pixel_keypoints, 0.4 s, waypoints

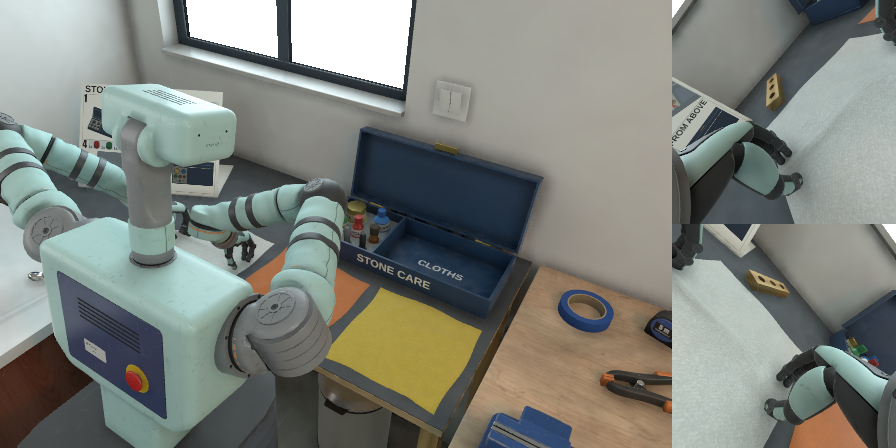R -236 92 1312, -3 82 57, 53 -47 71, 27, tips 13 22 104, 18 61 105, 4 61 105. L -410 23 1402, -3 82 57, -52 47 -71, 23, tips 13 -24 103, 18 -60 105, 3 -59 105. Base. Camera 849, 3 -82 -57

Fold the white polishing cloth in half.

R399493500400558507405551492t502523492i499481494m500489497 L337454501336520498350506502t499508501i500498501m500499500 B500500500
